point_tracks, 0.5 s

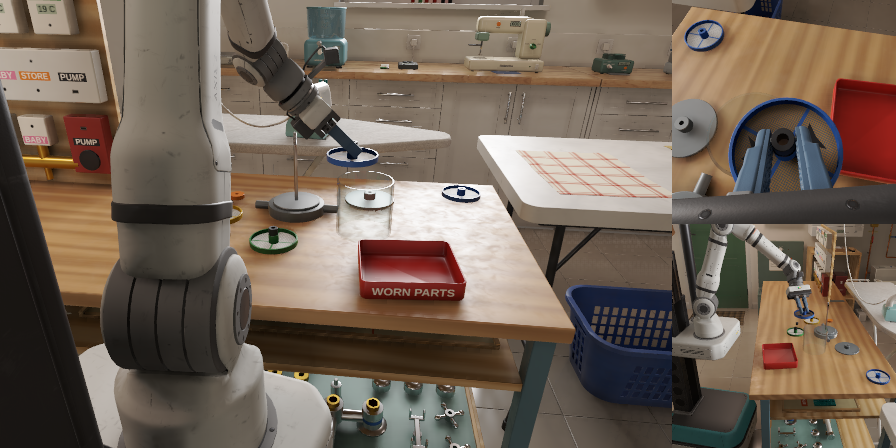R 29 -140 853, 68 57 46, 24 42 -87, 19. Base. Camera 431, 2 -90 -43
0: (304.5, 101.8, 0.798)
1: (348.3, 144.0, 0.870)
2: (353.9, 149.9, 0.837)
base: (0.000, 0.000, 0.000)

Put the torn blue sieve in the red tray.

0: (347.3, 150.8, 0.748)
1: (394.4, 195.6, 0.802)
2: (397.0, 200.1, 0.784)
